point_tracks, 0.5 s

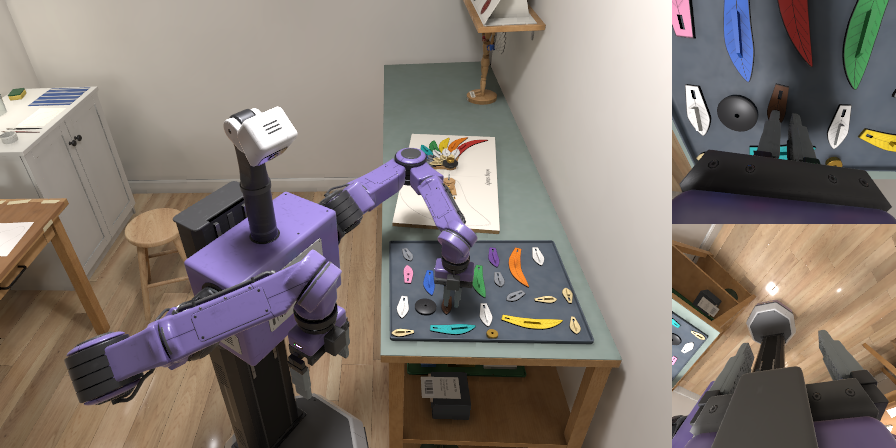R -23 253 912, 7 80 59, -61 50 -61, 94. L 308 203 1392, 6 80 59, 97 10 -23, 15. Base. Camera 1893, -6 -80 -59
0: (316.0, 320.3, 0.841)
1: (341.7, 346.9, 0.947)
2: (300.7, 390.9, 0.877)
10: (453.8, 265.2, 1.321)
11: (457.4, 300.1, 1.388)
12: (444.0, 298.4, 1.396)
base: (0.000, 0.000, 0.000)

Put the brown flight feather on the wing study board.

0: (315.9, 320.4, 0.841)
1: (341.7, 347.0, 0.947)
2: (300.7, 391.0, 0.877)
10: (448.7, 269.9, 1.334)
11: (452.4, 304.1, 1.402)
12: (439.1, 302.6, 1.409)
